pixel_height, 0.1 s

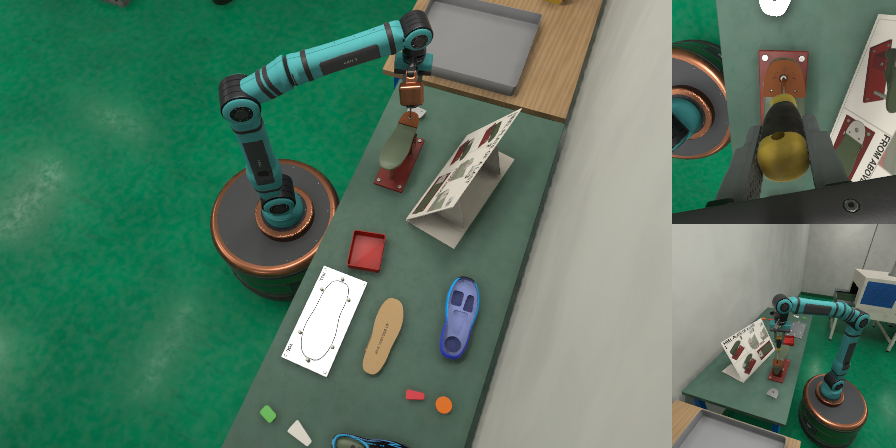R 126 1269 1077, 0 100 -2, 99 0 -16, 31. Base. Camera 1588, -8 90 43, 100 9 0

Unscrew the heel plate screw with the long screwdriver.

R411085317500437500490
